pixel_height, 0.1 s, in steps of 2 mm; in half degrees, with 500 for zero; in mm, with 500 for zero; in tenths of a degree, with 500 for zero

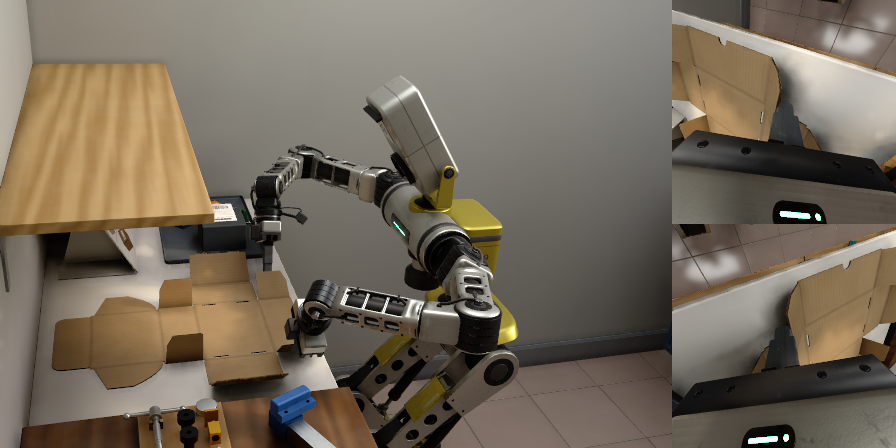R -110 933 1681, 5 87 -50, 23 -50 -84, 0. L -19 934 1349, -21 87 45, 23 49 -84, 0. Base. Camera 1779, 3 43 90, 100 -7 0

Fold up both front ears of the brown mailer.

R267269428490500498501 L296341428510499504501 B500500500
